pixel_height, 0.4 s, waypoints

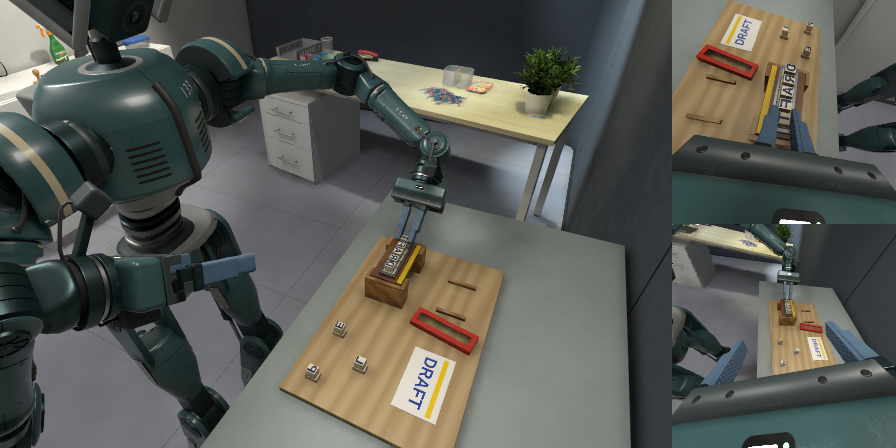R -163 332 357, 56 44 70, 82 -37 -43, 110. L 128 570 680, -37 64 -67, -88 -1 47, 17. Base. Camera 675, -2 61 79, 100 4 0

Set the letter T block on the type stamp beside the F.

R209262343 L405236104500500500483 B500500500
